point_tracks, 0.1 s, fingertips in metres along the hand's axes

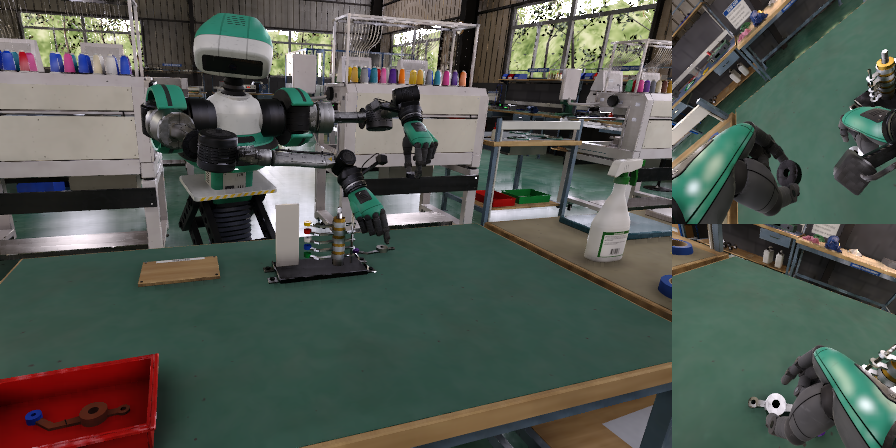R 123 31 1145, 31 86 39, 28 31 -91, 26, tips 15 18 124, 15 75 125, 6 44 74, -10 40 66, -21 39 60. L 208 -139 1162, -4 95 32, -33 -31 89, 15, tips 15 -26 124, 15 -67 125, 7 -45 63, -10 -43 56, -22 -42 51. Base. Camera 428, 3 -95 -31
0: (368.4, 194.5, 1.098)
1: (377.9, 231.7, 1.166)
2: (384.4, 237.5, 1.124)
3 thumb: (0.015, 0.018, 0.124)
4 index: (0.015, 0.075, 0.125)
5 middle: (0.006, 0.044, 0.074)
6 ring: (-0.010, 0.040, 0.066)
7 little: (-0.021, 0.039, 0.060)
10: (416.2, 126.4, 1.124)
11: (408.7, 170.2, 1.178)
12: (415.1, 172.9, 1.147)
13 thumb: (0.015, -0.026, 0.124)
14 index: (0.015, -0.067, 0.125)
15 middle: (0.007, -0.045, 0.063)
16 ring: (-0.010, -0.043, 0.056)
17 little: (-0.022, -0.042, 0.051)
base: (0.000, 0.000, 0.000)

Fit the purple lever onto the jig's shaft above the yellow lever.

0: (367.9, 198.0, 1.101)
1: (377.5, 235.0, 1.169)
2: (383.8, 240.9, 1.127)
5 middle: (0.006, 0.044, 0.073)
6 ring: (-0.010, 0.040, 0.065)
7 little: (-0.021, 0.039, 0.059)
10: (416.2, 126.3, 1.124)
11: (410.0, 170.7, 1.171)
12: (413.7, 172.2, 1.153)
13 thumb: (0.016, -0.040, 0.121)
14 index: (0.017, -0.054, 0.122)
17 little: (-0.021, -0.042, 0.051)
